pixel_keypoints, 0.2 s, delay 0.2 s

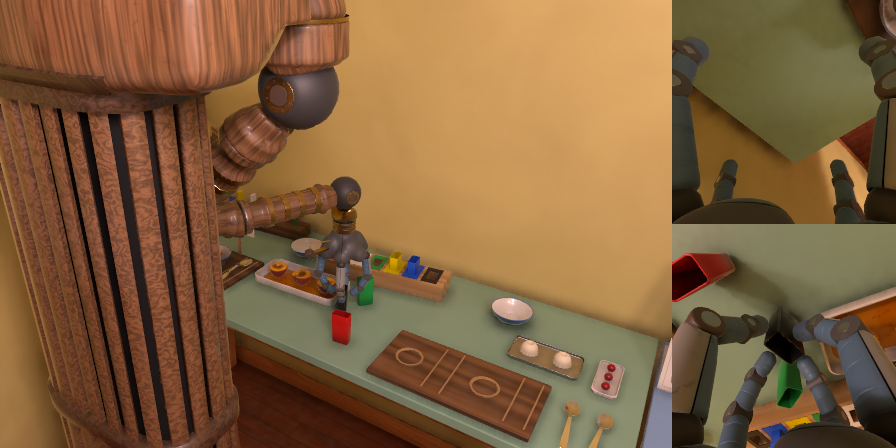R 19 176 1515, -1 90 43, 12 -43 90, 55, tips 0 -37 179, 27 0 178, 0 37 179, -28 0 179. L -560 -63 1848, -1 90 43, 86 23 -46, 195, tips 0 110 179, 110 0 179, 0 -110 179, -110 0 179. Base. Camera 898, 1 -90 -43

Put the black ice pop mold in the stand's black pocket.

R507537500504605503508586497t500506500i495500501m500495500r506500500 L327419500355481500308460500 B500500500
